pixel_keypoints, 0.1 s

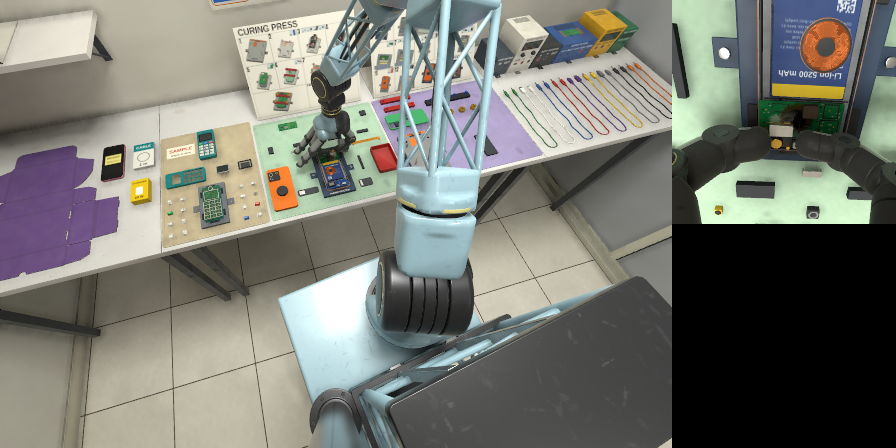R -14 -253 1032, 0 46 89, -96 24 -13, 18, tips 0 -22 158, 30 121 160, 0 19 160, -30 118 163. Base. Camera 831, 0 -46 -89

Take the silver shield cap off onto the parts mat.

R495353506501390506489395505t500500500i500503497m500500500r500506496 B500500500
